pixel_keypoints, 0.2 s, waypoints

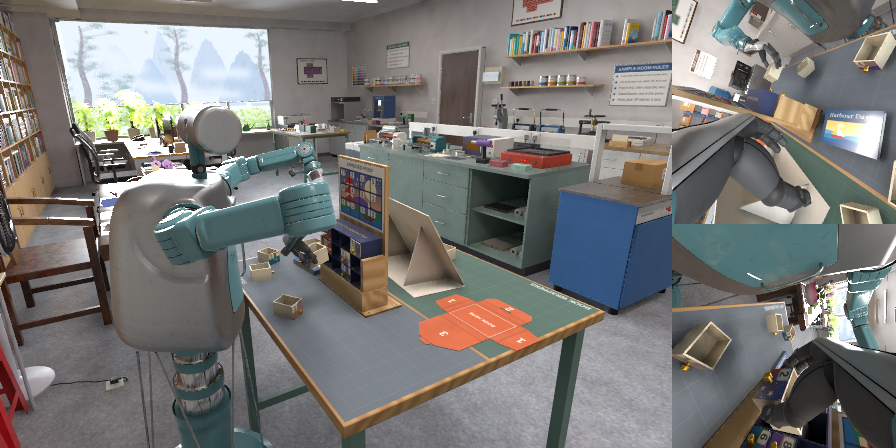R -84 96 1221, 45 68 58, -64 -21 74, 48, tips 15 14 124, 21 77 125, 3 78 125. L -42 -71 1597, 37 87 33, -16 -30 94, 68, tips 15 -5 124, 21 -88 125, 4 -88 125. Base. Camera 628, -3 -95 -30

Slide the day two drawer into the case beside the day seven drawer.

R452493530478535534469528524t501519497i500488498m500493498 L476429500487467503490476497t500501500i500500500m500500500 B500500500
